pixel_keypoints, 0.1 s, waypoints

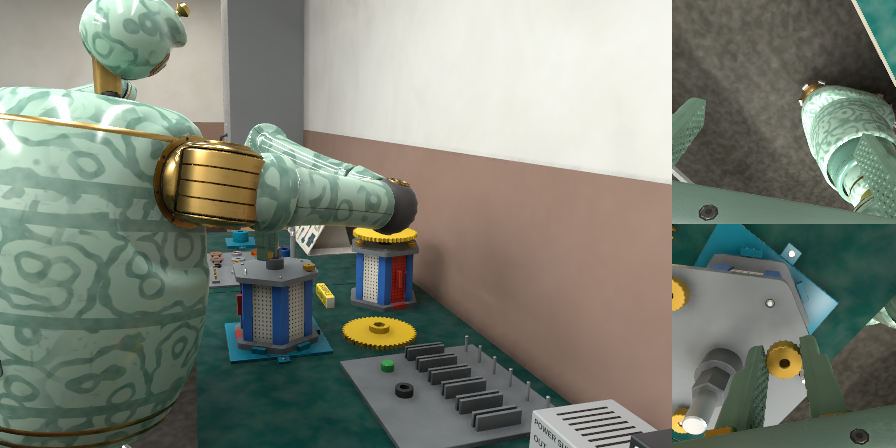R -138 57 1067, -1 98 20, -42 18 -89, 24. L -517 -102 1282, -2 98 20, 83 13 -54, 110. Base. Camera 487, 1 -98 -20

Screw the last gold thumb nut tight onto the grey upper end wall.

R415451509417537500415540519 L283360500303439499270433499 B500500500
